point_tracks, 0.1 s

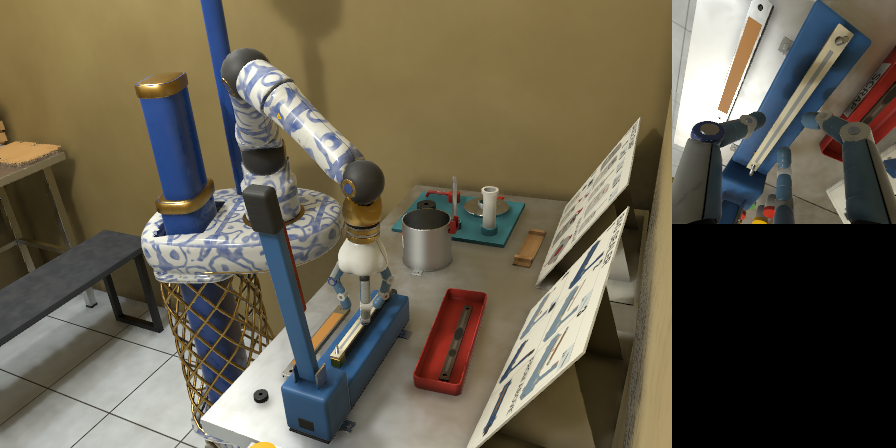R 50 154 1071, 3 89 46, 89 19 -42, 47, tips 0 -32 146, 27 16 146, -27 16 146. Base. Camera 1533, -10 -89 -45
0: (361.6, 250.0, 1.016)
1: (345.6, 301.6, 1.085)
2: (378.6, 310.8, 1.056)
3: (0.000, -0.032, 0.146)
4: (0.027, 0.016, 0.146)
5: (-0.027, 0.016, 0.146)
base: (0.000, 0.000, 0.000)

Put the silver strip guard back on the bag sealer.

0: (338.6, 231.5, 1.044)
1: (328.3, 287.6, 1.105)
2: (362.9, 292.9, 1.070)
3: (0.000, -0.036, 0.146)
4: (0.031, 0.018, 0.146)
5: (-0.030, 0.018, 0.146)
